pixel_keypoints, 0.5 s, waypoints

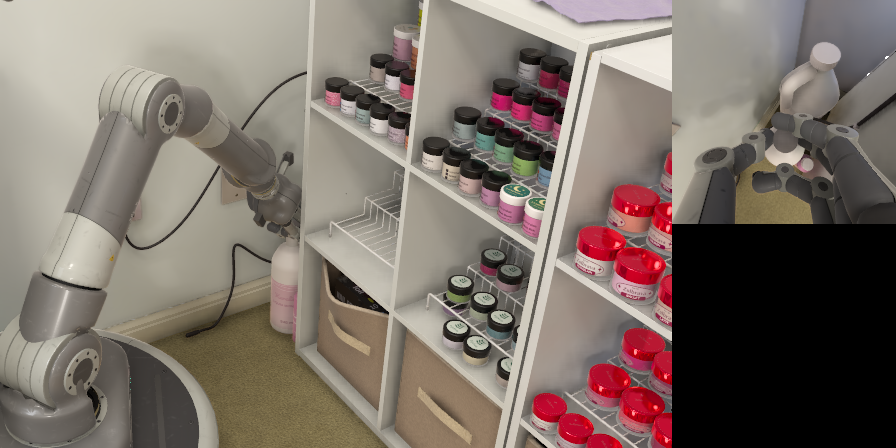R -99 -1 1898, 24 41 88, 88 29 -38, 27, tips 0 -25 177, 30 -6 165, 0 26 179, -30 -23 136. Camera 1247, 6 -86 -51

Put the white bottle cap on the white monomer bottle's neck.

R438474506448505504460512507t500511497i500501501m500484495r500500501
